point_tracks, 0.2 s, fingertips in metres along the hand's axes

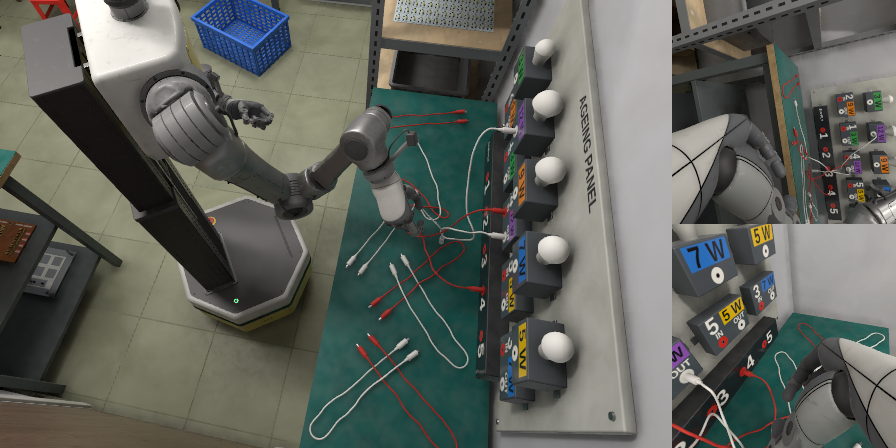R 191 -19 928, 62 22 75, -1 96 -27, 11, tips 17 31 122, 18 70 123, 7 47 80, -11 43 71. L -230 -312 1267, 46 63 -63, -85 11 -52, 11, tips 16 -31 123, 18 -70 124, 7 -47 80, -11 -44 71. Base. Camera 1868, -2 -45 -90
0: (392.3, 200.5, 0.838)
1: (419.6, 207.9, 0.932)
2: (420.1, 221.0, 0.924)
3 thumb: (0.017, 0.031, 0.122)
4 index: (0.018, 0.070, 0.123)
5 middle: (0.007, 0.047, 0.080)
6 ring: (-0.011, 0.043, 0.071)
10: (247.1, 103.9, 1.342)
11: (255.1, 121.3, 1.259)
12: (264.7, 121.5, 1.275)
13 thumb: (0.016, -0.031, 0.123)
14 index: (0.018, -0.070, 0.124)
15 middle: (0.007, -0.047, 0.080)
16 ring: (-0.011, -0.044, 0.071)
base: (0.000, 0.000, 0.000)

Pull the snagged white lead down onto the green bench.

0: (393.6, 201.3, 0.837)
1: (417.4, 206.1, 0.936)
2: (420.0, 218.7, 0.927)
3 thumb: (0.016, 0.031, 0.122)
5 middle: (0.007, 0.047, 0.079)
10: (247.2, 103.8, 1.342)
11: (255.2, 121.2, 1.259)
12: (264.8, 121.4, 1.275)
15 middle: (0.007, -0.047, 0.081)
